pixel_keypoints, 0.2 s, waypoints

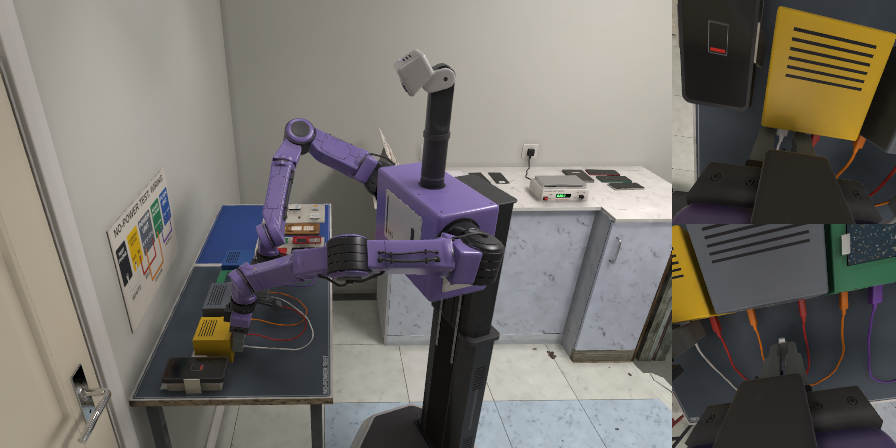R -219 213 1433, -17 88 45, -2 -46 89, 11. L -267 326 1311, -18 87 45, -1 -46 89, 27. Base. Camera 944, 0 -89 -46

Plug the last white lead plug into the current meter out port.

R431556495426610499427604492 L407615488404659489401675488 B500500500
